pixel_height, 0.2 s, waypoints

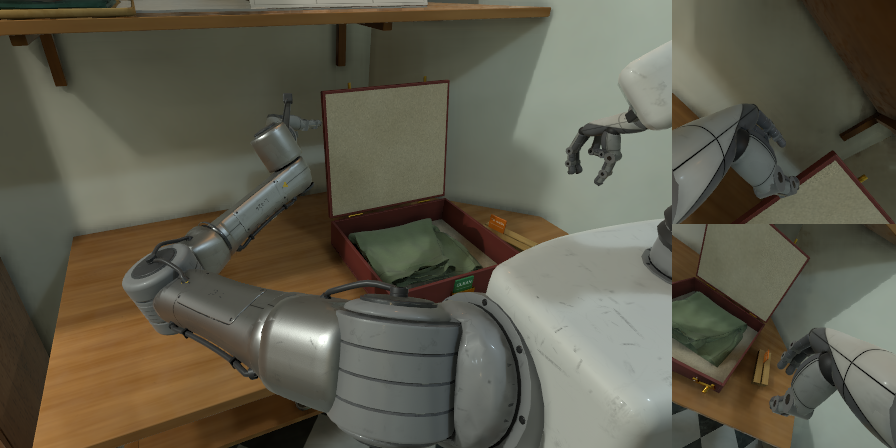R 536 366 823, 0 100 0, -33 0 94, 43, tips 14 21 134, 25 80 135, 7 80 135, -11 43 71. L -70 318 1002, 62 13 77, 78 -11 -61, 32, tips 13 -16 134, 16 -82 135, 7 -47 79, -11 -43 71. Base. Camera 659, 1 52 86, 100 -1 0

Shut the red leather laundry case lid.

R586172293500500500501t500500500i500500500m500500500r500500500 L304118343499497494501t500500500i500497500m500500501r500500501
